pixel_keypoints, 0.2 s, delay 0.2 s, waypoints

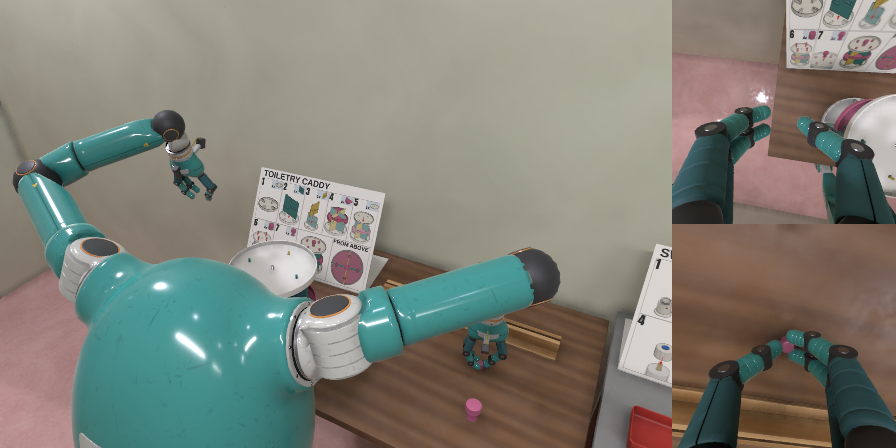R 356 335 1247, 4 84 54, -96 -12 25, 4, tips 0 -10 145, 12 11 146, -12 12 146. L -355 -80 1344, 10 60 79, 90 28 -33, 29, tips 0 23 145, 12 -22 146, -12 -22 147. Base. Camera 1753, -3 -84 -55

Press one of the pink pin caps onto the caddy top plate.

R649638491646694492639692491t500512494i500490496m500490496 L350406500371456501358450499t500500500i500500500m500500499 B500500500
